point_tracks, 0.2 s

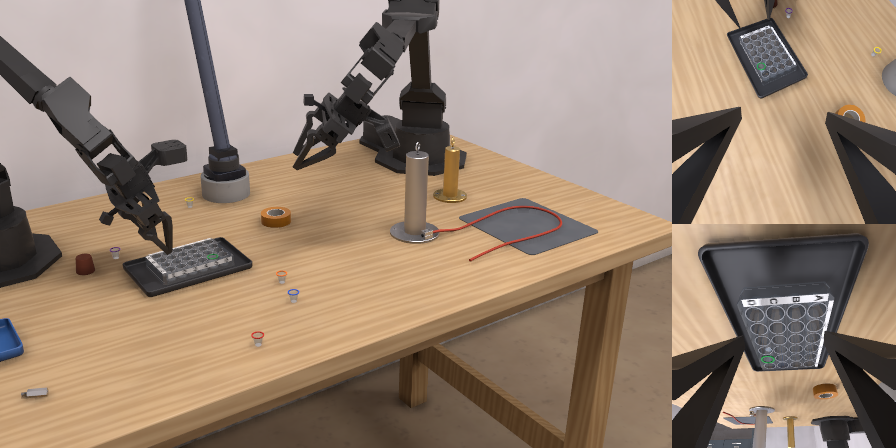R -289 26 1311, 36 73 58, -55 -34 76, 62. L -59 -112 1332, -62 72 31, -4 -43 90, 66. Camera 1432, -1 -91 -41
0: (122.4, 183.3, 1.241)
1: (169.4, 247.7, 1.279)
2: (150.5, 230.0, 1.342)
10: (344.9, 101.5, 1.295)
11: (299.8, 147.5, 1.371)
12: (300.0, 165.5, 1.293)

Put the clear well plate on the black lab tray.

0: (107.9, 167.8, 1.221)
1: (156.8, 234.0, 1.257)
2: (137.3, 216.2, 1.323)
10: (344.8, 101.6, 1.295)
11: (299.7, 147.7, 1.371)
12: (300.0, 165.7, 1.293)
